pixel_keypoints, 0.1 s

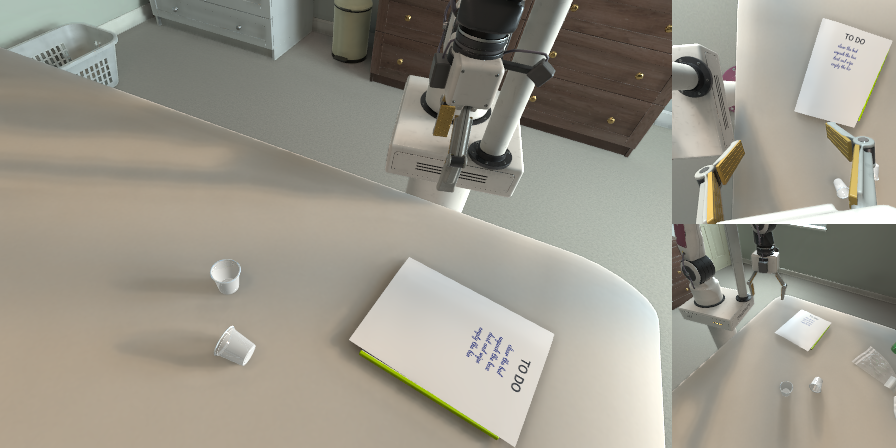R 171 -106 679, -7 67 74, -11 73 -67, 128. Camera 647, 6 -67 -74

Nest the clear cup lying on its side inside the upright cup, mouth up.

R601323487567382482597468494
